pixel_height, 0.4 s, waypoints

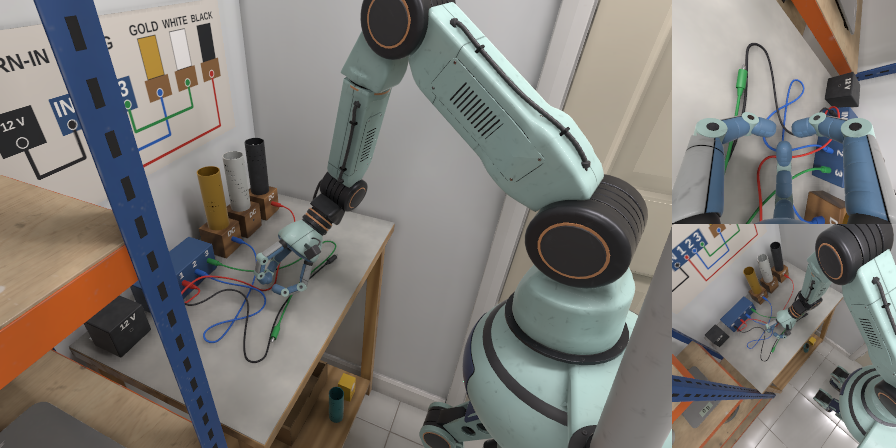R -137 562 588, -62 63 -48, -78 -40 48, 20, tips 0 -18 132, 16 9 132, -16 9 132. Base. Camera 627, 0 57 82, 100 0 0

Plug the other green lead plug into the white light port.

R280300047514452489501t500500500i500501500m500500500 B500500500
